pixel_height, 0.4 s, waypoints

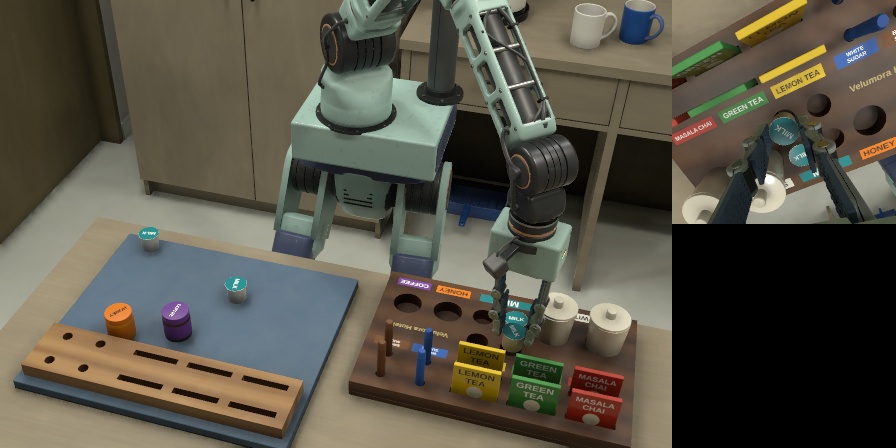R 261 885 902, 1 100 1, -89 1 46, 34. Base. Camera 965, 0 61 79, 100 0 0

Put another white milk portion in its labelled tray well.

R513324077498500501495
